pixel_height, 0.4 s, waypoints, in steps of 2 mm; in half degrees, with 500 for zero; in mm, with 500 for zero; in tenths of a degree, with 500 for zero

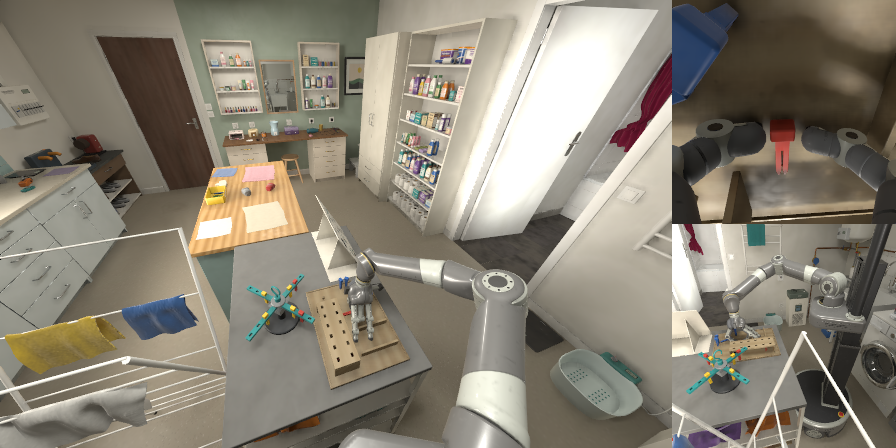R 73 862 557, -17 98 -10, 23 -6 -97, 27, tips 0 -26 158, 30 125 157, 0 24 160, -30 125 157. Base. Camera 1737, 0 58 81, 100 0 0

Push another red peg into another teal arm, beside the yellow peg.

R352312436500500500490t500506500i500501500m500495500r500501500 B500500500
